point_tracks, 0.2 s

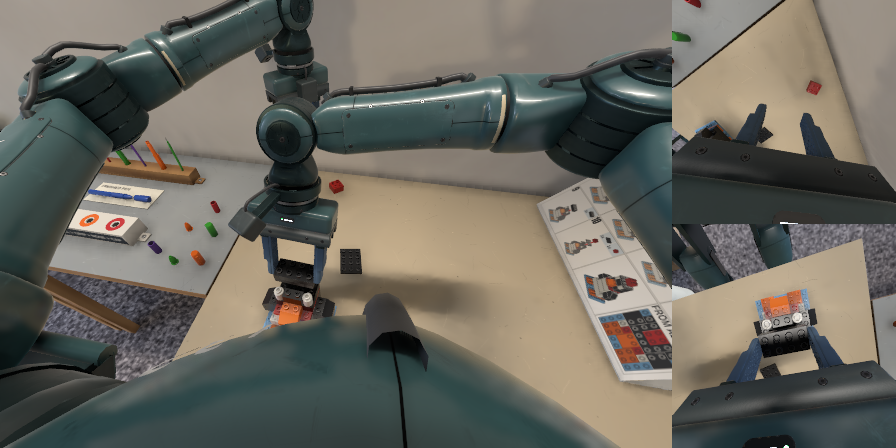R -63 70 390, -7 83 56, -97 -18 14, 63. L -70 -196 536, 2 65 76, 80 -46 38, 49. Base. Head 10 50. Camera 494, 0 -64 -76
0: (292.7, 200.5, 0.323)
1: (320.2, 273.5, 0.384)
2: (269.8, 262.9, 0.396)
10: (294.7, 69.1, 0.445)
11: (315.8, 126.7, 0.549)
12: (288.4, 136.9, 0.523)
base: (0.000, 0.000, 0.000)
head: (0.172, 0.871)

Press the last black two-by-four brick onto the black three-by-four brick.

0: (293.5, 204.9, 0.329)
1: (317.4, 275.4, 0.391)
2: (273.7, 266.1, 0.401)
10: (294.7, 69.2, 0.445)
11: (315.7, 126.7, 0.549)
12: (288.4, 137.0, 0.523)
